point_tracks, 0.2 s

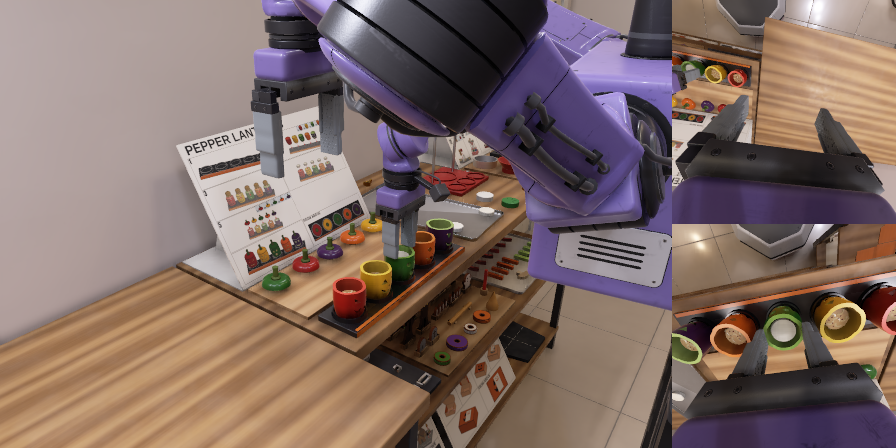R 120 40 1008, 2 91 42, -63 34 -70, 49. L -39 -83 634, 2 91 42, -62 34 -70, 94. Base. Camera 1341, -2 -91 -42
0: (400.3, 184.4, 0.958)
1: (408.1, 237.3, 1.032)
2: (388.3, 250.7, 0.984)
10: (297.0, 48.0, 0.584)
11: (268.2, 165.9, 0.594)
12: (332.3, 142.1, 0.674)
base: (0.000, 0.000, 0.000)

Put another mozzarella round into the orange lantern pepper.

0: (403.4, 179.1, 0.963)
1: (410.9, 232.2, 1.037)
2: (391.3, 245.2, 0.989)
10: (297.1, 48.0, 0.584)
11: (268.3, 165.8, 0.594)
12: (332.3, 142.1, 0.674)
